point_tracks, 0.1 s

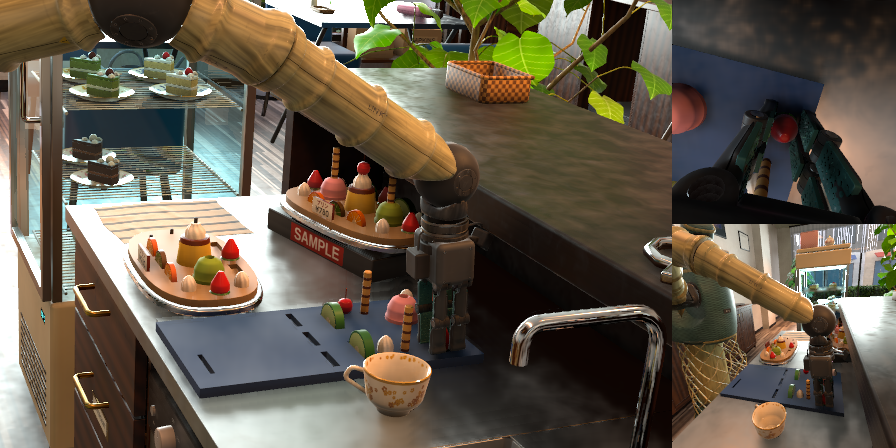R 146 152 1550, 0 94 35, 36 32 -88, 26. Base. Camera 657, 8 -95 -31
0: (442.9, 252.2, 1.508)
1: (433.1, 326.1, 1.570)
2: (447.6, 339.6, 1.530)
base: (0.000, 0.000, 0.000)

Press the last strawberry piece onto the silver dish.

0: (442.6, 251.7, 1.508)
1: (434.7, 327.4, 1.564)
2: (445.6, 337.4, 1.535)
